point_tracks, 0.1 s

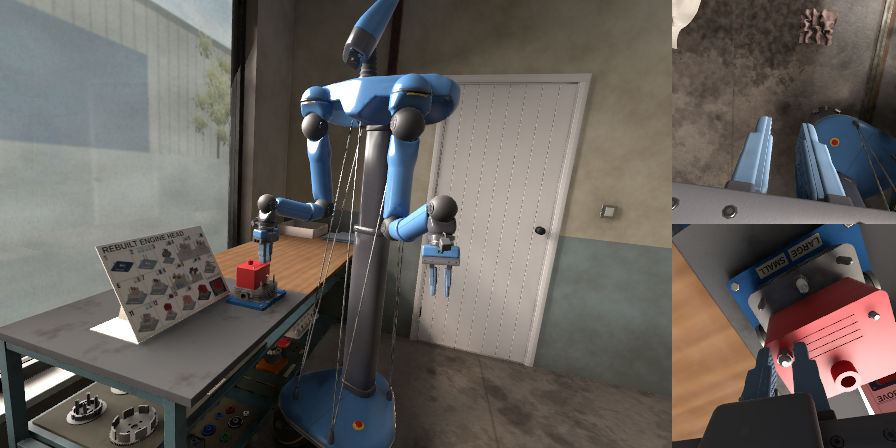R -285 141 1273, -8 98 17, -57 9 -82, 19. L 281 181 855, -3 100 0, -92 -3 39, 24. Base. Camera 527, 8 -98 -17
0: (265.5, 228.7, 1.253)
1: (267.8, 257.0, 1.289)
2: (260.6, 258.8, 1.257)
10: (440.4, 245.7, 0.855)
11: (430.6, 289.2, 0.864)
12: (447.7, 291.0, 0.846)
base: (0.000, 0.000, 0.000)

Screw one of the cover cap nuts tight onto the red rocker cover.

0: (265.4, 228.8, 1.253)
1: (266.2, 256.8, 1.292)
2: (262.1, 259.3, 1.254)
10: (440.3, 245.7, 0.855)
11: (430.6, 289.2, 0.864)
12: (447.7, 291.0, 0.846)
